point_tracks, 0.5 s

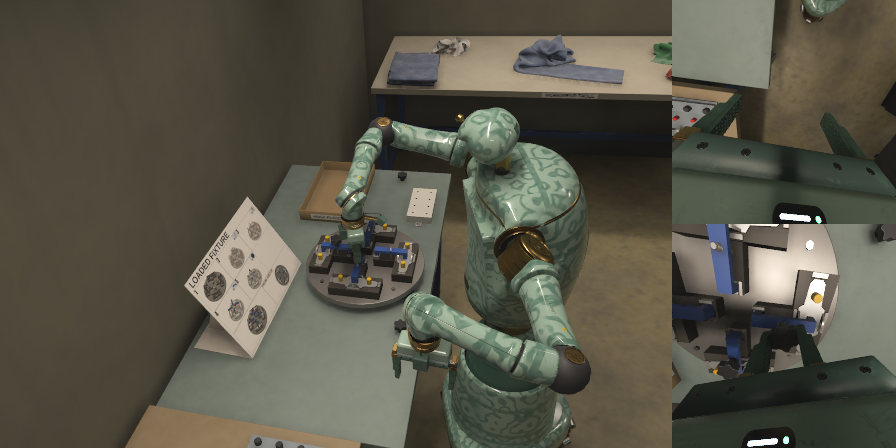R 64 94 1783, 10 79 61, 10 60 -79, 34. L 198 344 1305, 9 79 60, 94 13 -31, 110. Base. Camera 2126, -9 -79 -61
0: (352.5, 222.7, 1.710)
1: (354.6, 248.0, 1.804)
2: (357.0, 259.4, 1.761)
10: (423.5, 340.7, 1.232)
11: (452.4, 382.9, 1.285)
12: (395.1, 370.3, 1.325)
base: (0.000, 0.000, 0.000)

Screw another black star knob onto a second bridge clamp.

0: (353.6, 226.9, 1.719)
1: (355.3, 252.9, 1.810)
2: (357.2, 262.3, 1.774)
